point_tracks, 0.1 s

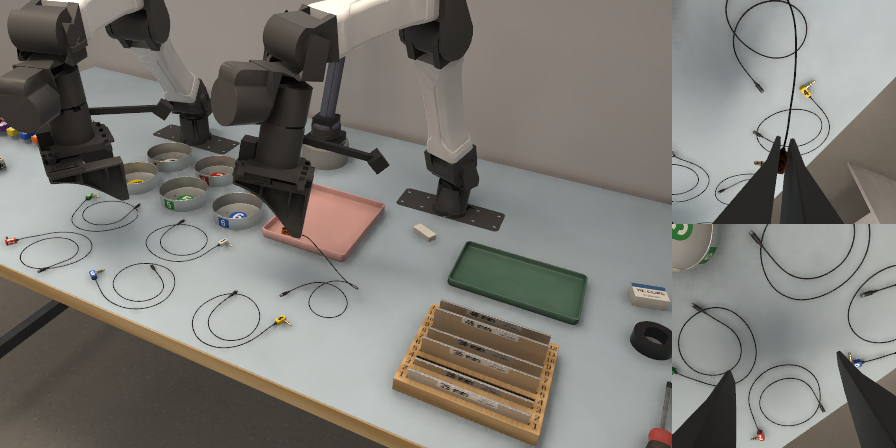R -346 -67 905, -2 81 59, 49 52 -70, 75. L -53 7 786, -20 89 42, -6 41 -91, 7. Camera 1378, 4 -83 -56
0: (100.3, 111.0, 0.834)
1: (110.7, 167.2, 0.938)
2: (124.1, 195.3, 0.872)
10: (313.1, 145.8, 0.736)
11: (295.6, 231.9, 0.774)
12: (298.0, 223.7, 0.798)

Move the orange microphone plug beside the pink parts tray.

0: (100.1, 111.0, 0.834)
1: (110.5, 167.2, 0.938)
2: (123.9, 195.3, 0.872)
10: (290.2, 149.2, 0.739)
11: (271.9, 232.4, 0.782)
12: (278.2, 227.3, 0.800)
